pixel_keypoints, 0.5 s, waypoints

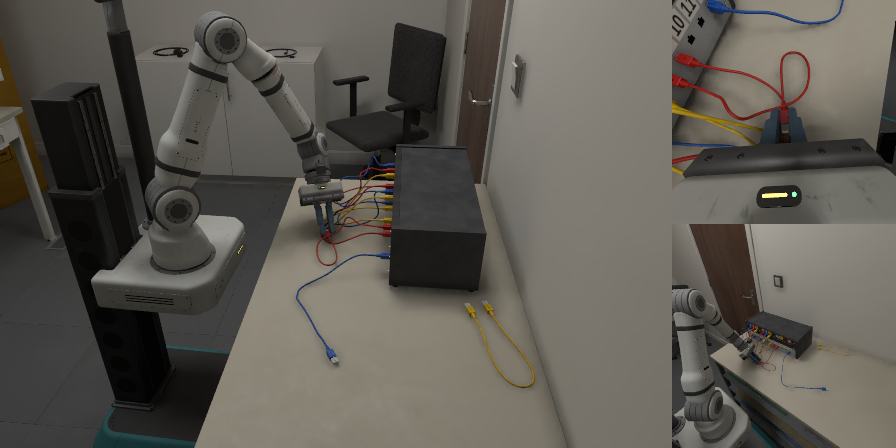R -23 14 1384, 17 98 -12, -96 14 -22, 12. Base. Camera 745, -1 -86 -51

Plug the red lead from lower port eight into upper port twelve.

R466400412471470453463471458
